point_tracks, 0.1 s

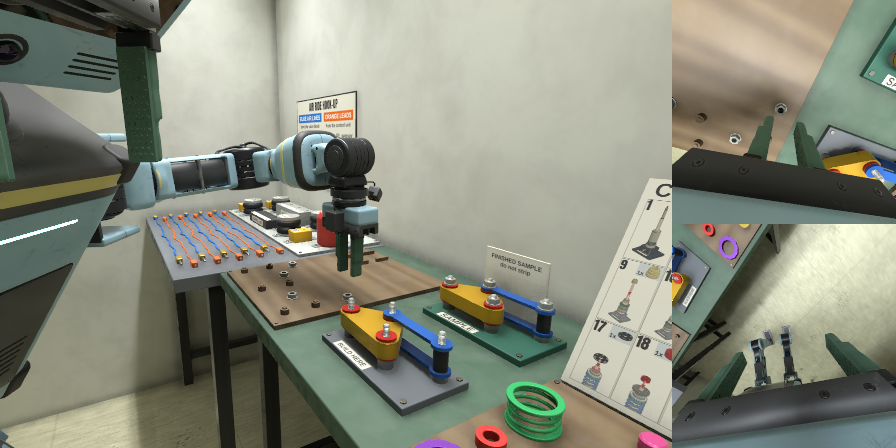R -139 -42 223, 1 98 22, -10 22 -97, 110. L 25 83 772, 1 98 21, 61 16 -78, 30. Base. Camera 317, -1 -98 -22
0: (46.7, -104.2, 0.196)
1: (147.1, 143.4, 0.286)
2: (-33.7, 152.5, 0.159)
10: (348.2, 204.3, 0.747)
11: (356.6, 269.5, 0.753)
12: (340.1, 263.0, 0.791)
base: (0.000, 0.000, 0.000)

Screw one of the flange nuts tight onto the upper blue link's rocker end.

0: (47.1, -104.0, 0.196)
1: (147.4, 143.9, 0.285)
2: (-33.6, 153.2, 0.159)
10: (347.0, 211.3, 0.753)
11: (356.0, 275.6, 0.761)
12: (338.4, 269.1, 0.798)
